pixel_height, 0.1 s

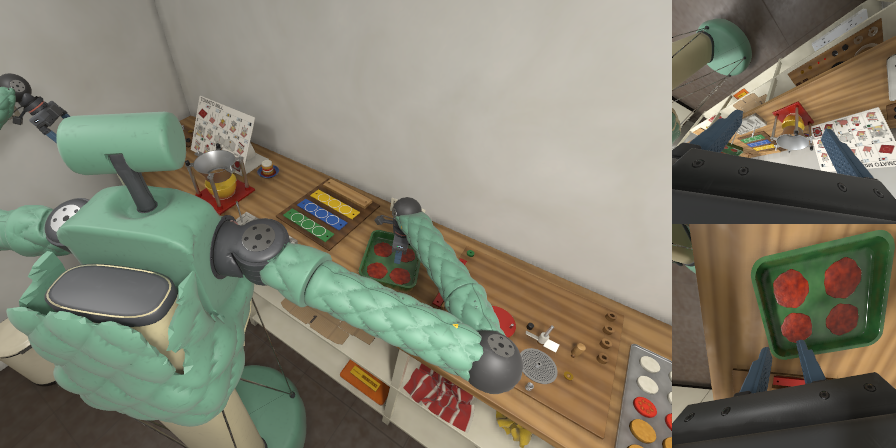R 206 944 804, -1 100 0, 27 0 96, 36. L -973 675 1155, 42 90 5, -12 0 99, 110. Base. Camera 1098, -1 70 71, 100 1 0

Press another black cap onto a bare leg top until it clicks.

R410266141500506499500 L072136424500500500500 B500500500
